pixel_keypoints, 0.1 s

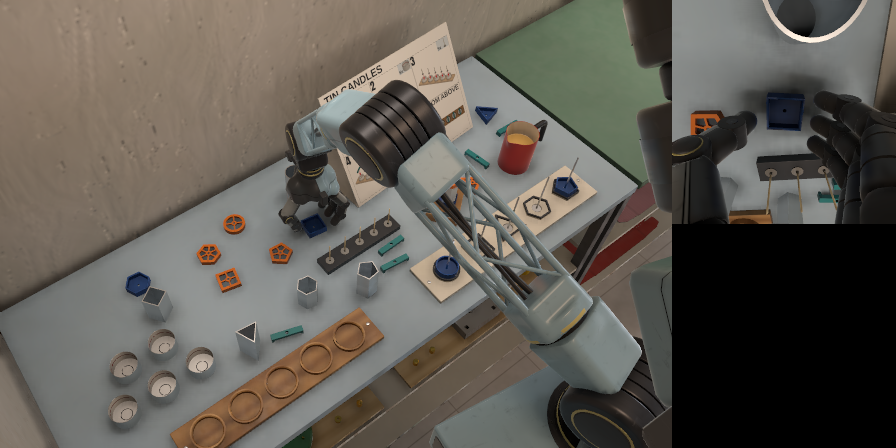R -55 -17 1612, 0 58 81, 87 -40 29, 62, tips 0 -44 176, 30 41 178, 0 41 178, -30 41 178. Base. Camera 1349, 0 -58 -81

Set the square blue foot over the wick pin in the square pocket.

R475444503463499504490481502t500503500i500499500m500498500r500498500 B500500500
